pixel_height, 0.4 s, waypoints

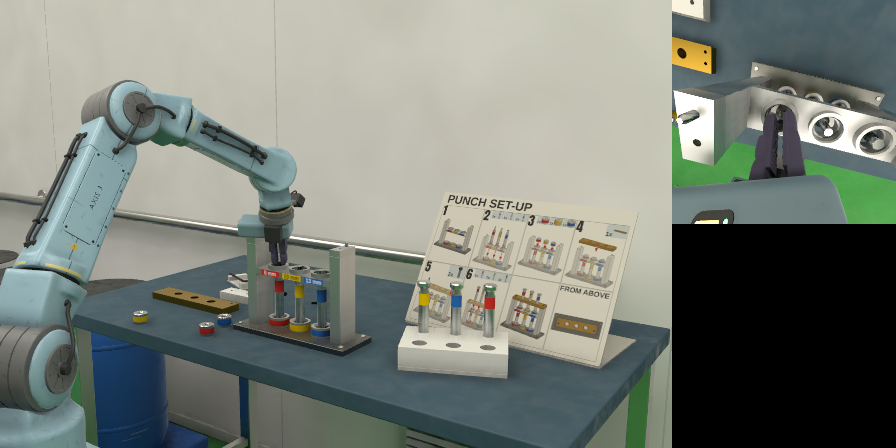R -113 340 1465, 5 94 32, 98 2 -19, 7. Base. Camera 497, 0 18 98, 100 0 0

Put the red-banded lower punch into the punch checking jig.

R280256157500500499515 B500500500
